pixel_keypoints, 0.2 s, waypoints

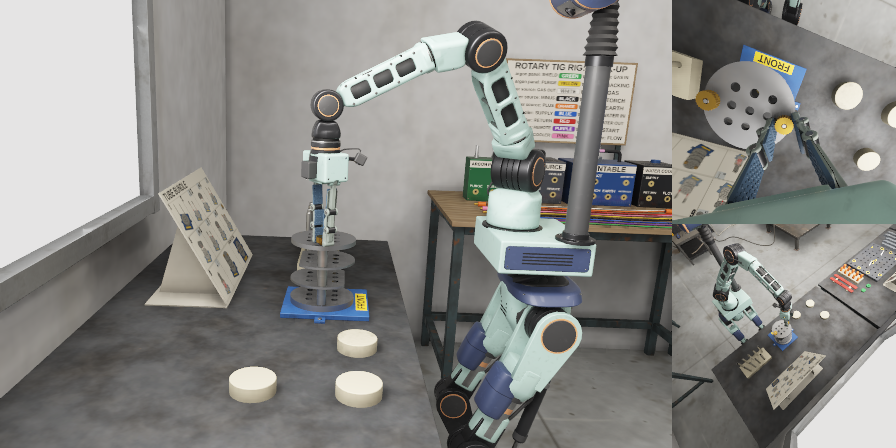R -28 23 1289, -3 97 22, 55 20 -81, 28. Base. Camera 1360, 4 -97 -23

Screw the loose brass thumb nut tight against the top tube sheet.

R488433500484512491488515509 B500500500
